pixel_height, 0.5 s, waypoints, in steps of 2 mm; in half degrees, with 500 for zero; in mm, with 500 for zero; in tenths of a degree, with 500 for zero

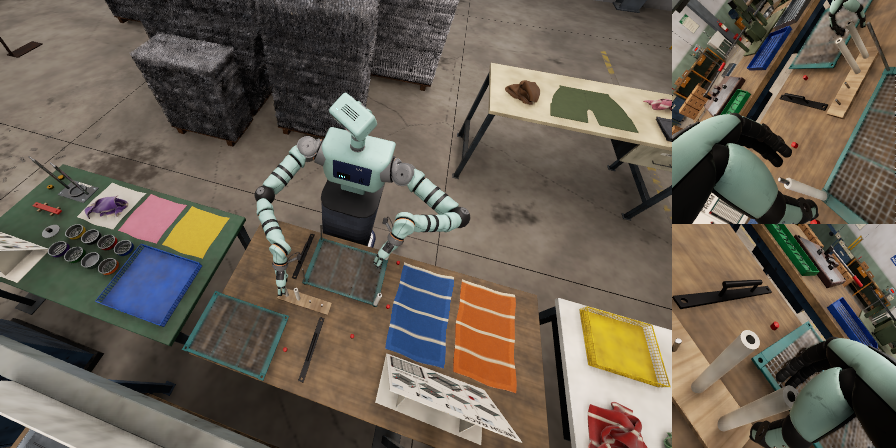R -203 1197 413, 0 100 0, -10 0 -100, 44, tips 13 11 104, 18 68 105, 3 68 105. L 214 1051 484, 0 100 0, 61 0 79, 46, tips 12 -10 105, 18 -69 105, 3 -68 105. Base. Camera 2125, 2 85 53, 100 -2 0

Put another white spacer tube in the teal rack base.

R284285464500500500483t500509500i500490500m500491500 L380258537500500500501t500500500i500499500m500499500 B500500500
